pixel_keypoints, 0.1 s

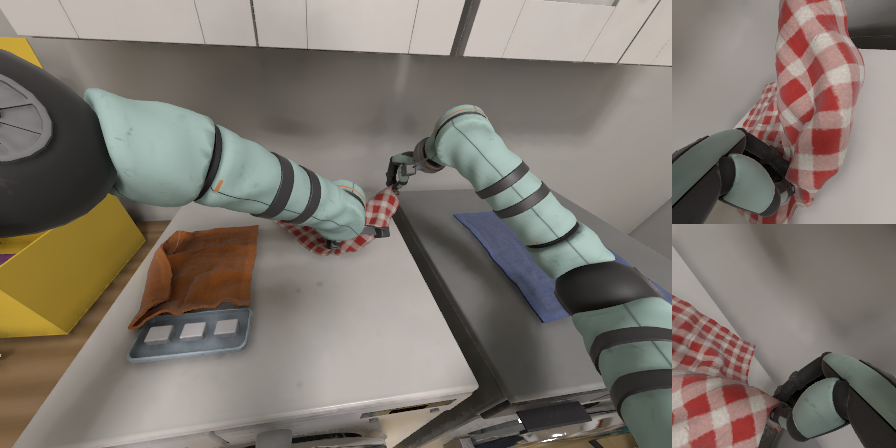R 137 -85 534, -9 67 74, -30 -72 62, 0, tips 11 38 102, 18 45 105, 4 45 104. L -5 53 523, -4 77 64, 16 64 -76, 0, tips 11 -41 100, 18 -47 104, 3 -43 102. Base. Head -8 22. Camera 474, 4 -77 -63

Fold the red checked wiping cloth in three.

R573375502t506525485i498480489m500492496 L499470505497538504496529504t506479487i498519491m501505497 B500500500
